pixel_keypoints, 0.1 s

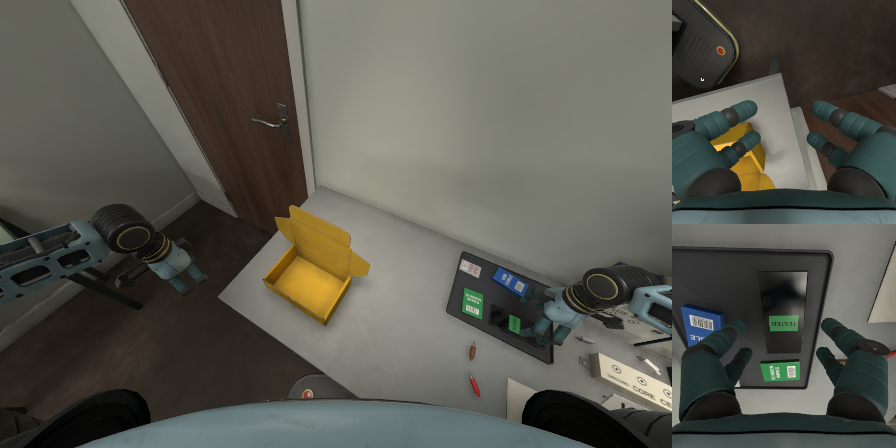R 508 245 577, 0 61 79, -48 69 -54, 76, tips 18 -46 131, 19 47 131, -19 47 131, -19 -46 131. L -364 129 569, 0 55 83, -71 -58 39, 49, tips 19 33 116, 19 -32 116, -19 -33 116, -19 33 116. Base. Head 0 52. Camera 1453, 0 -62 -79

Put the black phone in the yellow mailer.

R722623550687618543687672540t500500500i500500500m500500500r500500500 L327543500352562498362586503t500502500i500499500m500500500r500501500 B500500500 E500500
